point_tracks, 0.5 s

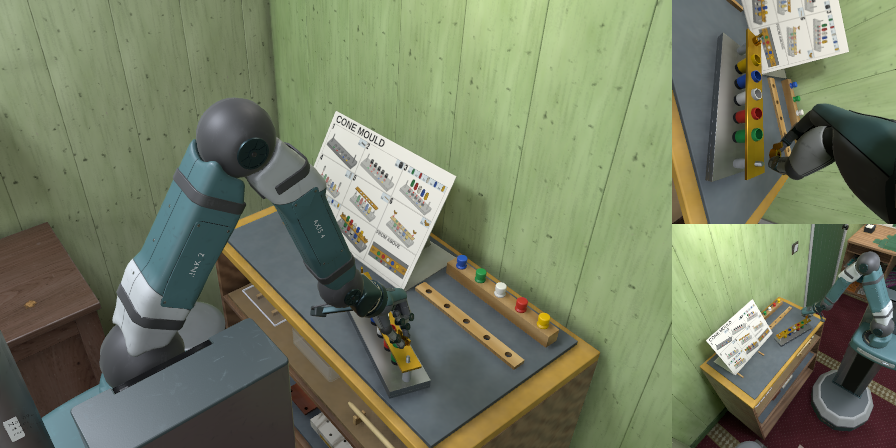R 128 214 1243, 38 84 39, 48 -54 70, 4, tips 15 33 124, 16 59 125, 7 45 63. Base. Camera 1918, -1 -80 -60
0: (380.2, 284.8, 1.197)
1: (399.7, 339.8, 1.235)
2: (404.9, 331.5, 1.252)
3: (0.015, 0.033, 0.124)
4: (0.016, 0.059, 0.125)
5: (0.007, 0.045, 0.063)
base: (0.000, 0.000, 0.000)

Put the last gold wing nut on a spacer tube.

0: (384.2, 296.8, 1.197)
1: (404.0, 351.2, 1.236)
2: (408.5, 344.2, 1.249)
3: (0.017, 0.038, 0.123)
4: (0.016, 0.054, 0.124)
5: (0.006, 0.045, 0.063)
